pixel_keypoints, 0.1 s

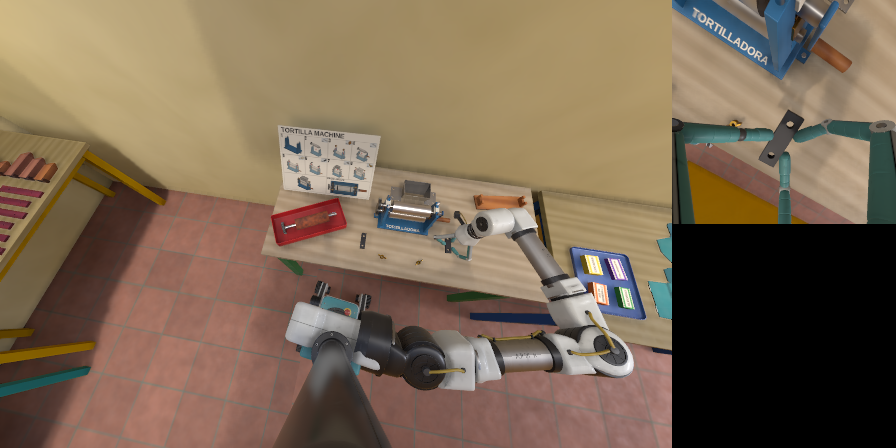R 473 94 959, -2 34 94, 99 12 -2, 28, tips 0 -22 167, 16 11 167, -17 11 167. Base. Camera 1018, -1 -36 -93

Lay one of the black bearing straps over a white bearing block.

R630500433609514441617516441t500504498i498498499m502497499 B500500500
